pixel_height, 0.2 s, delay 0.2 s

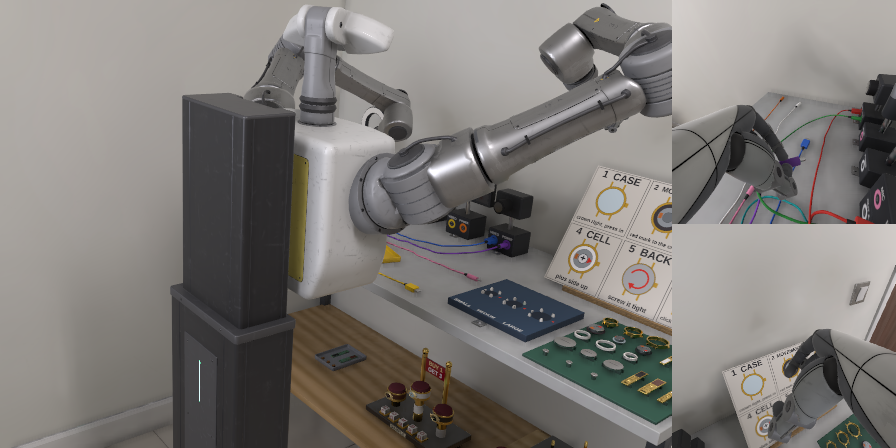R 552 259 1496, 6 81 58, 99 0 -10, 22, tips 15 24 122, 17 77 124, 7 47 80, -11 44 71. L 99 517 2038, 9 86 51, 98 0 -18, 0, tips 18 -41 122, 19 -61 123, 7 -49 67, -11 -47 60. Base. Camera 655, 2 32 95, 100 -6 0

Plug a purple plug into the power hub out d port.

R592126396500500500501t500499500m499500499r500500500 L373171138498534500500t502475487i505523485m500499499r500499498 B500500500
